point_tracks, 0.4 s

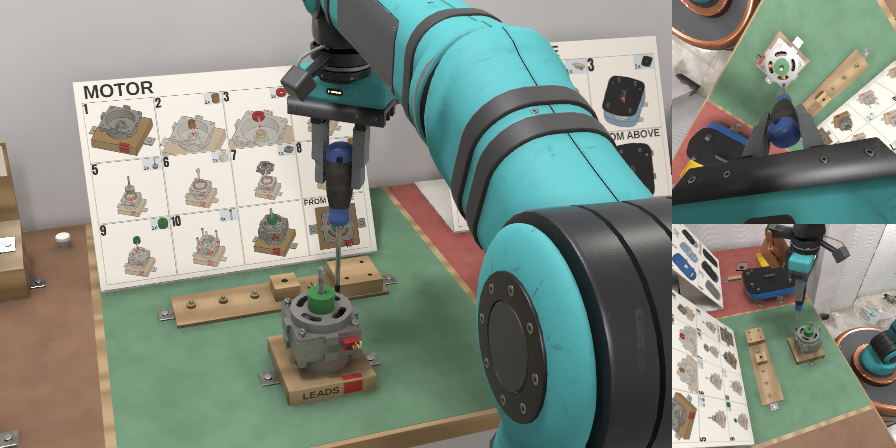R 5 -58 923, -2 87 49, -94 -18 28, 33. Camera 655, 2 -87 -49
0: (341.3, 72.0, 0.865)
1: (360.9, 176.5, 0.916)
2: (317.3, 169.1, 0.930)

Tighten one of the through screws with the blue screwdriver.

0: (343.1, 72.3, 0.865)
1: (347.0, 170.9, 0.928)
2: (333.2, 175.6, 0.917)
